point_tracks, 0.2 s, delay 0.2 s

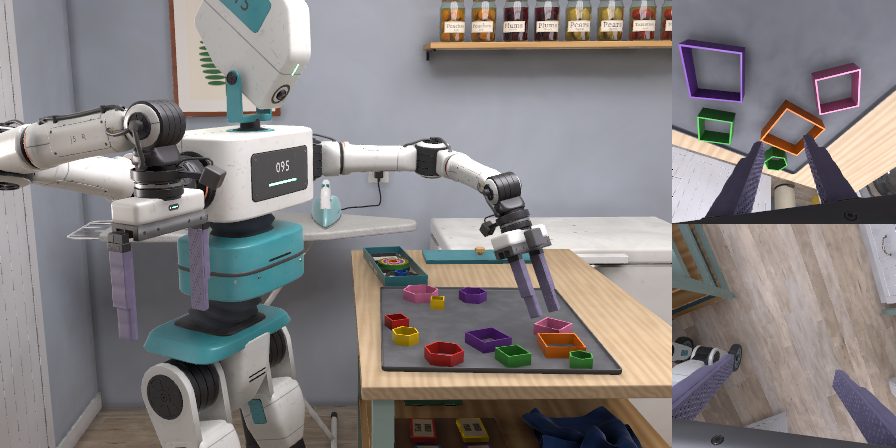R -232 124 978, 1 98 21, -50 18 -85, 128. L 420 171 1447, 29 95 -15, 77 -13 63, 51. Base. Camera 1418, -1 -98 -21
0: (160.3, 227.9, 0.953)
1: (200.9, 299.1, 1.041)
2: (124.7, 330.6, 0.915)
10: (523.6, 251.0, 1.466)
11: (553.1, 304.0, 1.469)
12: (532.7, 311.2, 1.425)
base: (0.000, 0.000, 0.000)

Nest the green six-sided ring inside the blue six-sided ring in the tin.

0: (160.1, 227.9, 0.953)
1: (200.9, 299.0, 1.041)
2: (124.7, 330.7, 0.915)
10: (555.5, 269.5, 1.378)
11: (587.0, 323.9, 1.390)
12: (571.5, 333.7, 1.339)
